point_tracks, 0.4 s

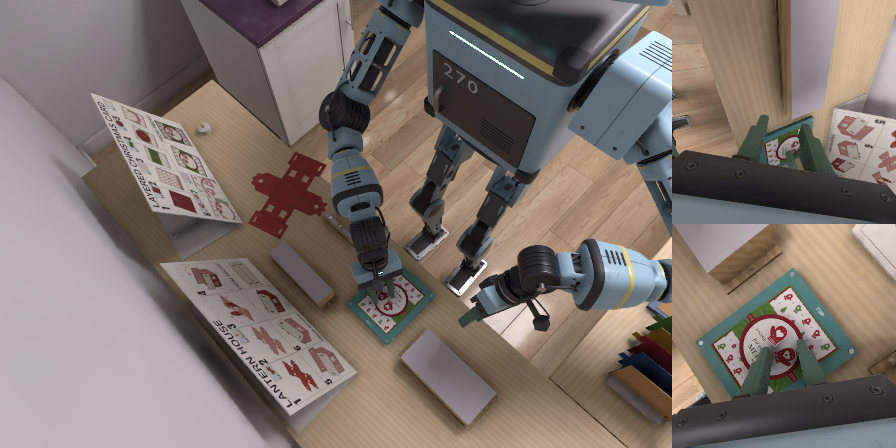R 116 177 1169, 22 74 64, -94 34 -6, 33. L 297 206 1036, -39 58 72, -82 14 -56, 40. Camera 1974, -10 -41 -91
0: (373.7, 261.4, 1.092)
1: (391.9, 290.9, 1.170)
2: (371.8, 298.4, 1.167)
10: (506.7, 291.1, 0.950)
11: (461.9, 320.7, 1.019)
12: (479.9, 313.8, 1.052)

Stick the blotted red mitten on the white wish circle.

0: (374.1, 260.2, 1.087)
1: (392.5, 289.8, 1.165)
2: (372.2, 297.5, 1.162)
10: (506.7, 291.1, 0.950)
11: (461.9, 320.7, 1.019)
12: (479.9, 313.7, 1.052)
